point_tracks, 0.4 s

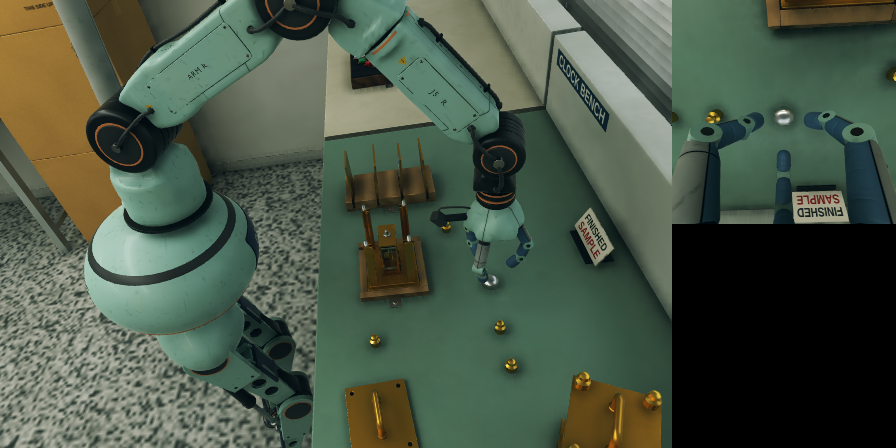R 276 67 903, 16 73 67, 53 -63 56, 53, tips 0 -34 146, 30 17 147, -30 17 147. Base. Camera 755, -17 -73 -66
0: (493.3, 210.9, 0.823)
1: (482.0, 275.0, 0.882)
2: (496.9, 247.3, 0.923)
3: (0.000, -0.034, 0.146)
4: (0.030, 0.017, 0.147)
5: (-0.030, 0.017, 0.147)
base: (0.000, 0.000, 0.000)

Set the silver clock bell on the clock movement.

0: (493.6, 215.3, 0.829)
1: (482.8, 278.6, 0.888)
2: (497.6, 251.2, 0.929)
3: (0.000, -0.034, 0.147)
